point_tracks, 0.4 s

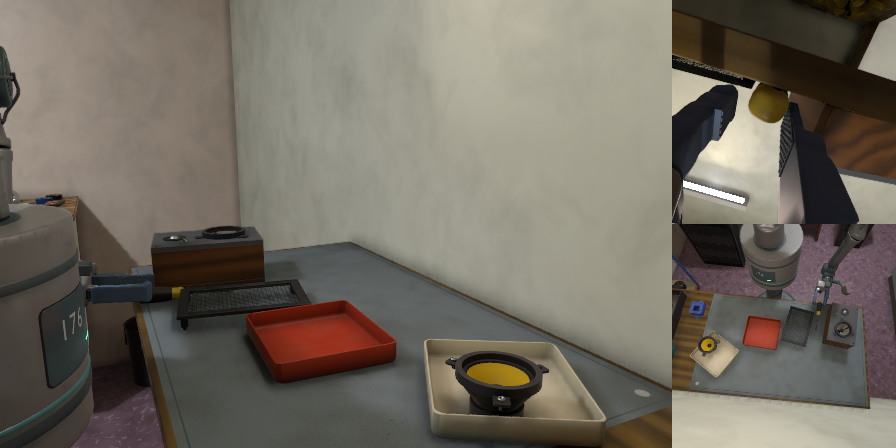R -366 115 1031, 95 -2 32, -32 -18 93, 48. Base. Camera 1140, -2 -98 -19
0: (79.1, 285.5, 0.993)
1: (146.8, 287.1, 1.000)
2: (147.2, 277.3, 1.063)
base: (0.000, 0.000, 0.000)

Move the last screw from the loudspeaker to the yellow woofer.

0: (74.0, 256.9, 0.984)
1: (142.3, 258.7, 0.991)
2: (143.0, 250.5, 1.054)
